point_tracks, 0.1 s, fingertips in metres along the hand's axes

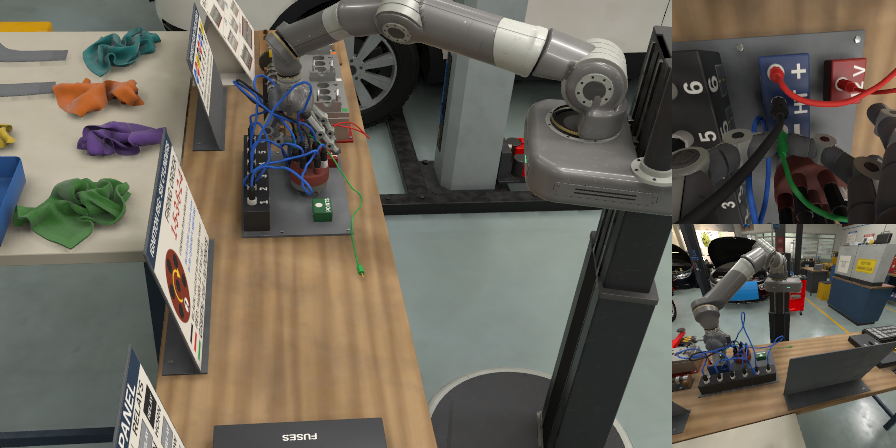R -104 -206 2088, 5 79 62, 100 -2 -5, 6, tips 0 -18 157, 30 94 176, 0 11 160, -30 106 172. Base. Camera 1171, 3 -80 -60
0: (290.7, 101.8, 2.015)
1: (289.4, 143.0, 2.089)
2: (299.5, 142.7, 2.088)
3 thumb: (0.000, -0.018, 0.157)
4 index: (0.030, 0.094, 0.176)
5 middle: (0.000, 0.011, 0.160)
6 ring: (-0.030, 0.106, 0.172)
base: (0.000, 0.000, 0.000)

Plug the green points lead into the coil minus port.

0: (290.9, 101.3, 2.013)
1: (290.9, 142.4, 2.088)
2: (298.6, 142.2, 2.087)
3 thumb: (0.000, -0.003, 0.148)
4 index: (0.030, 0.095, 0.176)
5 middle: (0.000, -0.014, 0.143)
6 ring: (-0.030, 0.108, 0.170)
